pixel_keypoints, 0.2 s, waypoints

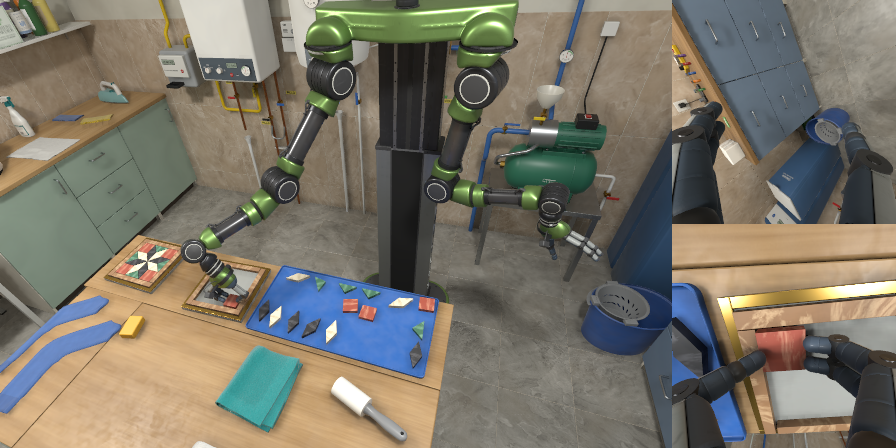R -355 262 1279, 9 76 65, -95 -13 28, 36, tips 0 -27 129, 12 27 131, -12 27 131. L 765 101 1202, 65 75 14, -33 11 94, 126, tips 0 75 145, 12 -74 147, -12 -74 147. Base. Camera 1874, -9 -76 -65

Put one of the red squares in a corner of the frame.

R386580500402616502391612499t500509496i500493498m500494498 L714504500715546500757544500 B500499500
